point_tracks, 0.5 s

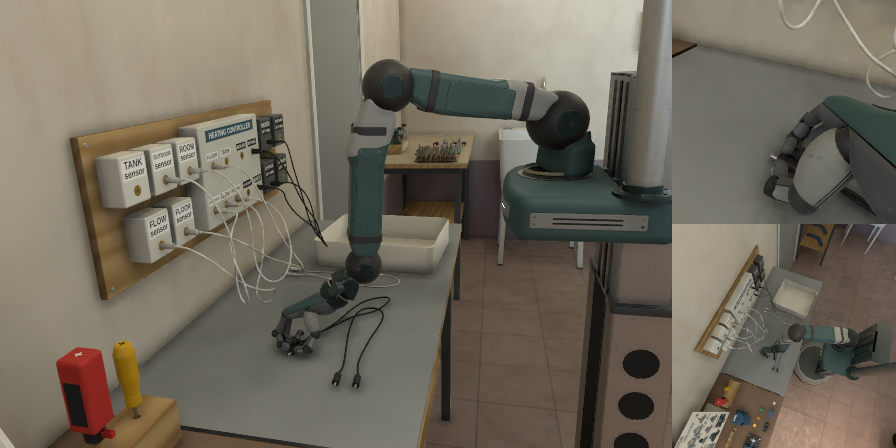R -92 268 1101, -20 97 -17, -88 -10 46, 2, tips 18 34 107, 19 59 106, 6 43 73. Base. Camera 566, -5 -96 -28
0: (302.8, 295.8, 1.121)
1: (295.0, 354.6, 1.096)
2: (285.9, 352.2, 1.106)
3: (0.018, 0.034, 0.107)
4: (0.019, 0.059, 0.106)
5: (0.006, 0.043, 0.073)
base: (0.000, 0.000, 0.000)

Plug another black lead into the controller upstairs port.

0: (303.5, 298.8, 1.120)
1: (296.0, 357.7, 1.096)
2: (287.6, 355.6, 1.105)
3: (0.018, 0.040, 0.103)
4: (0.019, 0.053, 0.104)
5: (0.006, 0.044, 0.068)
